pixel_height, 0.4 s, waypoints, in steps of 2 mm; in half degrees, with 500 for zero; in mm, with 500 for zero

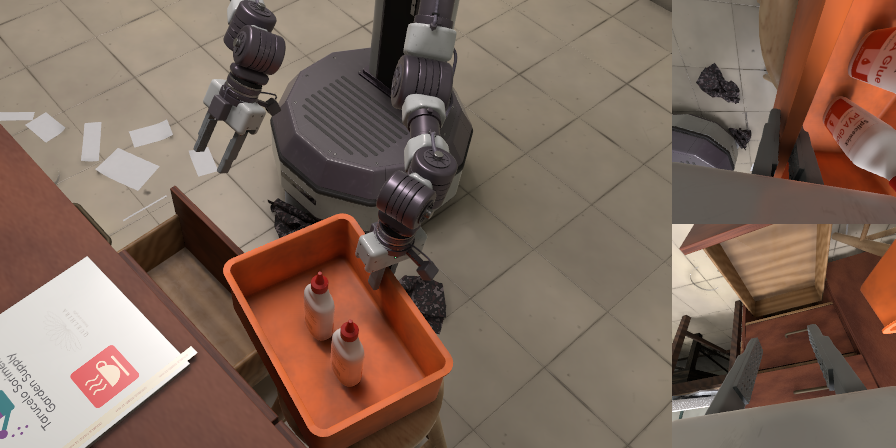R -195 1035 919, -41 83 -38, 68 0 -73, 60. L 114 1117 703, -12 99 -7, -87 -13 -48, 12. Camera 1636, 3 80 60, 100 -4 0

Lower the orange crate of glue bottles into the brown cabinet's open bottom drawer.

R210158301500500500500 L337218261499482501488
